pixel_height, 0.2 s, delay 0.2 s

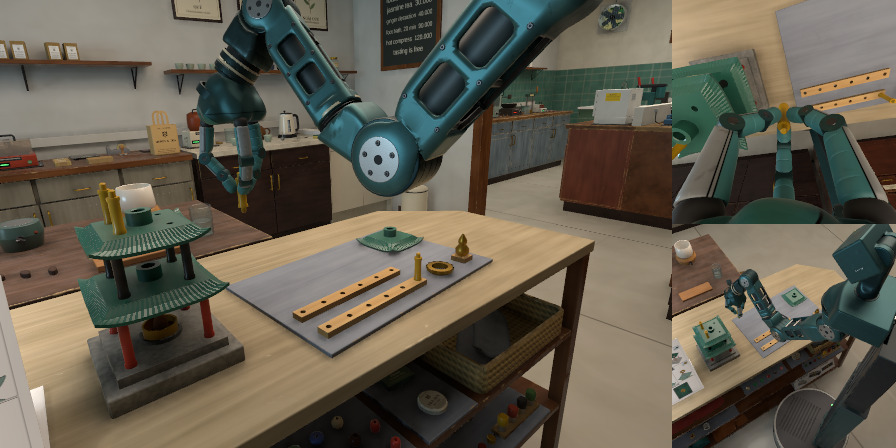R -152 121 609, 1 100 0, 100 -1 -3, 9, tips 0 -13 152, 11 6 152, -11 6 152. Base. Camera 360, -1 30 95, 100 4 0

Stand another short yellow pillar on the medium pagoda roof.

R171164278500483501491t500509495i487492492m513492492 B500500500
